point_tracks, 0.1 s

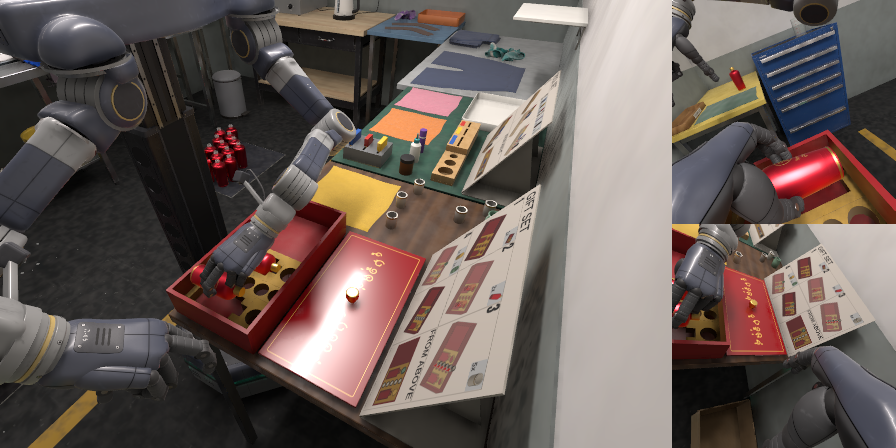R -222 190 434, 1 75 66, 93 -25 27, 96, tips 15 -12 123, 23 106 124, 6 106 125, -10 40 66, -21 39 60. L -227 112 695, -41 71 57, 47 -37 80, 43, tips 15 -18 124, 23 -75 125, 7 -77 125, -10 -42 56, -22 -42 51. Base. Camera 631, 0 -75 -66
0: (115.3, 321.4, 0.354)
1: (104.4, 393.5, 0.418)
2: (204.4, 359.1, 0.449)
3: (0.015, -0.012, 0.123)
4: (0.023, 0.106, 0.124)
5: (0.006, 0.106, 0.125)
6: (-0.010, 0.040, 0.066)
7: (-0.021, 0.039, 0.060)
10: (235.7, 237.6, 0.627)
11: (232.0, 271.5, 0.720)
12: (208.9, 287.4, 0.670)
13: (0.015, -0.018, 0.124)
14: (0.023, -0.075, 0.125)
15: (0.007, -0.077, 0.125)
16: (-0.010, -0.042, 0.056)
17: (-0.022, -0.042, 0.051)
base: (0.000, 0.000, 0.000)

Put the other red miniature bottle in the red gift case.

0: (115.6, 321.2, 0.354)
1: (104.7, 393.3, 0.418)
2: (204.6, 359.0, 0.450)
6: (-0.010, 0.040, 0.067)
7: (-0.021, 0.040, 0.060)
10: (236.7, 244.2, 0.638)
11: (230.4, 278.7, 0.725)
12: (212.9, 290.8, 0.686)
13: (0.018, -0.055, 0.112)
14: (0.022, -0.056, 0.121)
15: (0.005, -0.057, 0.119)
16: (-0.011, -0.042, 0.056)
17: (-0.021, -0.041, 0.052)
